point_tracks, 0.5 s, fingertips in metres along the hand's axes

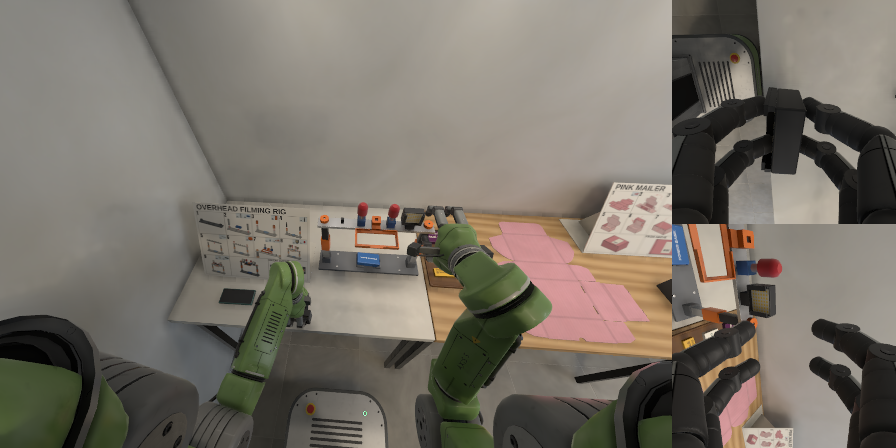R 224 7 536, 6 -35 94, 1 -94 -35, 45, tips 18 -31 147, 18 31 147, -18 31 147, -18 -30 147. L -120 291 775, 1 64 77, 11 -77 63, 24, tips 18 20 146, 18 -20 146, -18 -14 144, -18 17 145. Base. Camera 1668, 0 -64 -77
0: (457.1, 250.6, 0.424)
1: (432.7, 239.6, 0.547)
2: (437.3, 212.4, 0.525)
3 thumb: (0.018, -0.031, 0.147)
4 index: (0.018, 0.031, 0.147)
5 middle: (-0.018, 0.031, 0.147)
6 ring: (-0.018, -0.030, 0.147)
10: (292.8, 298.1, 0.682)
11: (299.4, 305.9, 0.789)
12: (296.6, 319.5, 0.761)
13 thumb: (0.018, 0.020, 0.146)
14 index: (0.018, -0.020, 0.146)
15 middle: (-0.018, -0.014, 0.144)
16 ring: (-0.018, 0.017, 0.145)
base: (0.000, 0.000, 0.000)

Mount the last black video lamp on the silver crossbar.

0: (457.2, 250.7, 0.424)
1: (432.8, 239.6, 0.547)
2: (437.4, 212.4, 0.525)
3 thumb: (0.019, -0.030, 0.147)
10: (293.4, 293.0, 0.674)
11: (299.6, 303.9, 0.775)
12: (297.6, 313.0, 0.757)
13 thumb: (0.018, -0.005, 0.135)
14 index: (0.018, 0.015, 0.128)
15 middle: (-0.018, 0.013, 0.130)
16 ring: (-0.018, -0.012, 0.130)
